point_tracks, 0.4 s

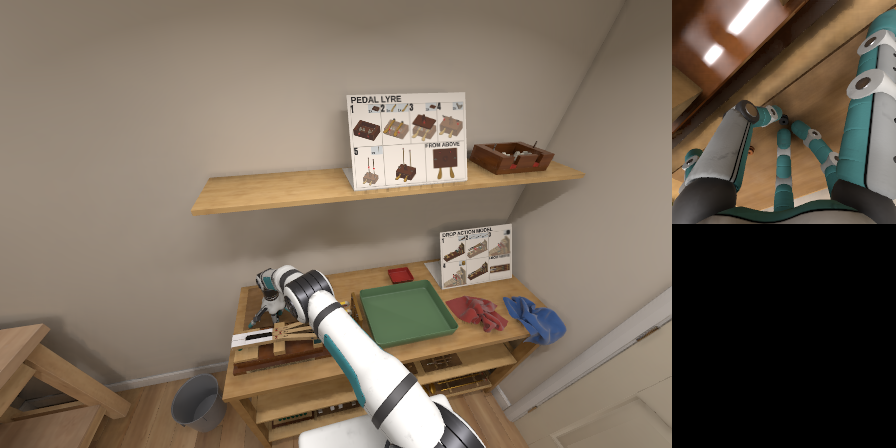R -268 420 1049, 0 81 59, -15 -58 80, 19, tips 0 -18 147, 110 -36 132, 11 14 147, -10 14 146, -112 -36 129. Base. Camera 1838, 0 -81 -59
0: (271.9, 299.0, 0.979)
1: (275.9, 319.2, 1.034)
2: (276.4, 311.5, 1.065)
3: (0.000, -0.018, 0.147)
4: (0.110, -0.036, 0.132)
5: (0.011, 0.014, 0.147)
6: (-0.010, 0.014, 0.146)
7: (-0.112, -0.036, 0.129)
base: (0.000, 0.000, 0.000)

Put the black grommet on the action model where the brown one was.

0: (272.1, 299.8, 0.982)
1: (276.1, 319.9, 1.037)
2: (276.5, 312.2, 1.068)
3: (0.000, -0.017, 0.147)
4: (0.113, -0.037, 0.129)
5: (0.010, 0.015, 0.147)
6: (-0.010, 0.014, 0.147)
7: (-0.113, -0.036, 0.129)
